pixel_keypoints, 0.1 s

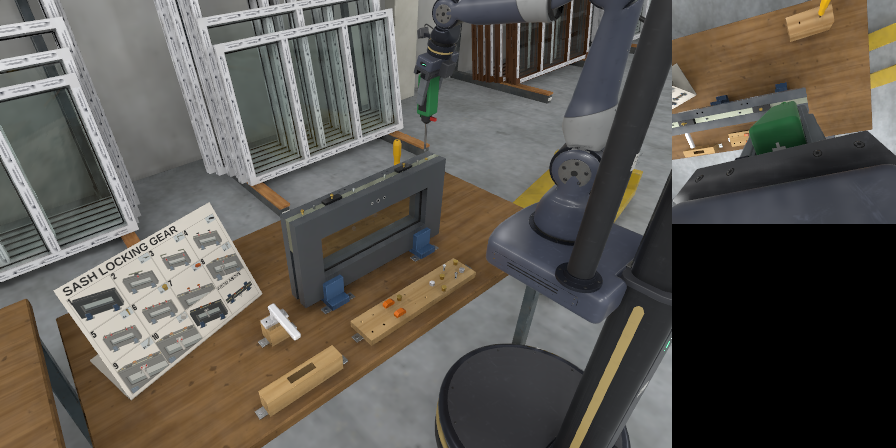R 242 -337 1181, -11 69 71, 75 -42 52, 42. Base. Camera 1629, -6 -82 -57

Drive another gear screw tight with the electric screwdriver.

R592239477574310481587302476 B500500500
